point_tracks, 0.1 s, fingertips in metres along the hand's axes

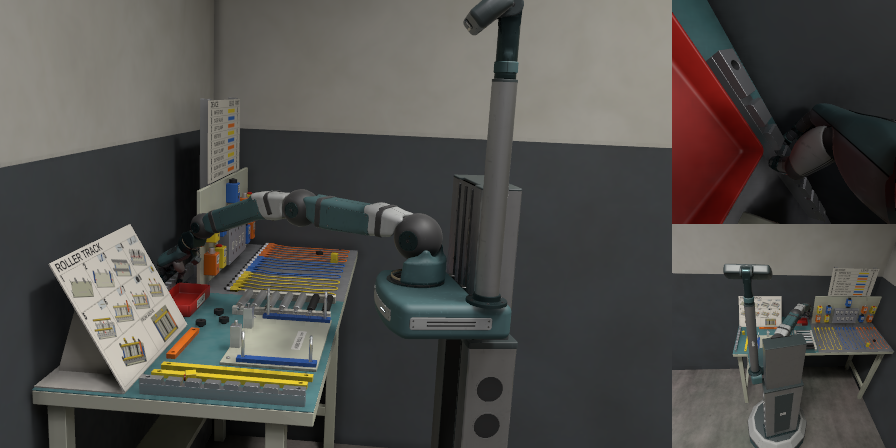R -500 179 2138, -1 83 56, -100 -5 7, 4, tips 15 33 124, 16 61 125, 7 44 65. Base. Camera 628, 4 -98 -19
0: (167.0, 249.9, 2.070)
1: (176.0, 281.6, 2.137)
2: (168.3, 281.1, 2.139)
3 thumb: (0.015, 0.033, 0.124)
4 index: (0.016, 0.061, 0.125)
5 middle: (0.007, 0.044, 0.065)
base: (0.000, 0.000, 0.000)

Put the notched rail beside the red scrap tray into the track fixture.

0: (166.4, 250.0, 2.064)
1: (174.7, 281.9, 2.130)
2: (168.3, 281.5, 2.132)
3 thumb: (0.017, 0.048, 0.119)
4 index: (0.019, 0.045, 0.120)
5 middle: (0.007, 0.044, 0.063)
